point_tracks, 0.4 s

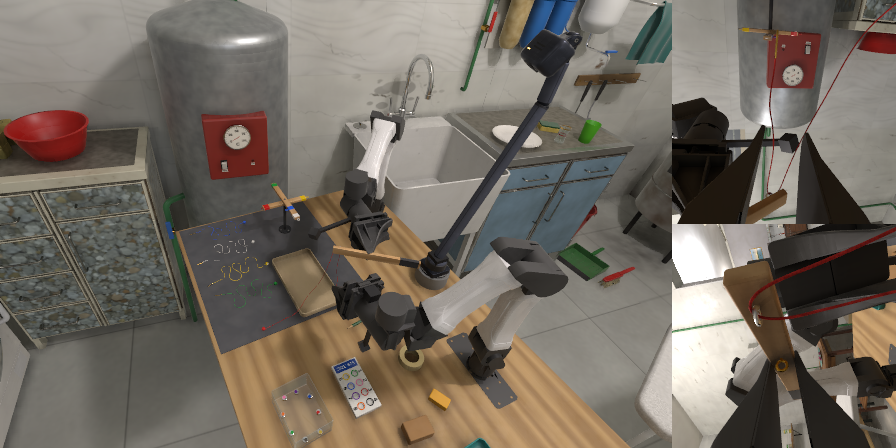R 72 66 850, 39 62 -68, -12 76 64, 17. L 11 155 891, -49 -58 65, -85 16 -50, 30. Camera 854, 8 -76 -64
0: (344.9, 219.7, 0.931)
1: (367.8, 246.3, 0.838)
2: (365.1, 257.8, 0.862)
10: (366.8, 326.0, 0.813)
11: (330.5, 290.3, 0.878)
12: (348.3, 285.1, 0.903)

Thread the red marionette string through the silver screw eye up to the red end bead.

0: (344.9, 219.7, 0.931)
1: (367.5, 248.0, 0.842)
2: (365.5, 256.3, 0.859)
10: (367.2, 321.7, 0.828)
11: (332.0, 286.7, 0.895)
12: (349.6, 281.8, 0.919)
